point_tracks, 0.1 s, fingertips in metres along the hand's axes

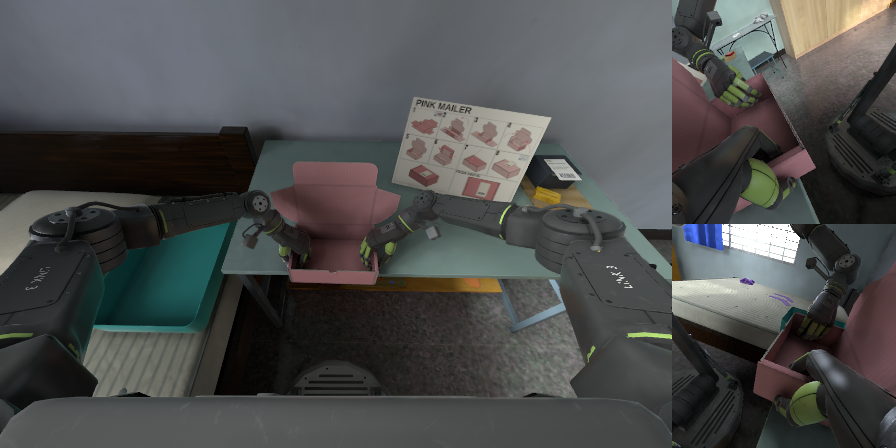R 113 120 691, -12 87 47, -99 -9 -9, 5, tips 15 41 123, 22 61 125, 4 61 124, -13 62 121, -28 61 109. L -116 121 699, -9 77 64, -100 -9 -3, 3, tips 15 -32 123, 21 -50 125, 2 -51 125, -13 -51 122, -28 -50 109. Base. Head 0 53. Camera 1433, 0 -61 -80
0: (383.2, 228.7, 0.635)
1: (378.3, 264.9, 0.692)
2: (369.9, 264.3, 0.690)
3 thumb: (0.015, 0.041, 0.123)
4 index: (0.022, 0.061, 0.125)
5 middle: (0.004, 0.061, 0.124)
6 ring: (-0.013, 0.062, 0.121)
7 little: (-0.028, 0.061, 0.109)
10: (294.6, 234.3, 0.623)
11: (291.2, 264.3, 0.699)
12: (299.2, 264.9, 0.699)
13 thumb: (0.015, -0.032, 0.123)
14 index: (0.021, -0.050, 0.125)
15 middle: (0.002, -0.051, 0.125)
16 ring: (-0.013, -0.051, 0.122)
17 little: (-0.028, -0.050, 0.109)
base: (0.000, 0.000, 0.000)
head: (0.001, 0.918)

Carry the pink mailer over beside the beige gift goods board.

0: (384.0, 230.4, 0.645)
1: (378.4, 266.8, 0.698)
2: (371.6, 266.2, 0.697)
3 thumb: (0.015, 0.047, 0.120)
4 index: (0.021, 0.052, 0.122)
5 middle: (0.004, 0.057, 0.123)
6 ring: (-0.012, 0.062, 0.120)
7 little: (-0.028, 0.060, 0.109)
10: (294.1, 234.5, 0.624)
11: (291.1, 264.4, 0.700)
12: (298.0, 265.0, 0.700)
13 thumb: (0.020, -0.068, 0.106)
14 index: (0.019, -0.029, 0.114)
15 middle: (0.005, -0.039, 0.118)
16 ring: (-0.012, -0.045, 0.119)
17 little: (-0.028, -0.049, 0.109)
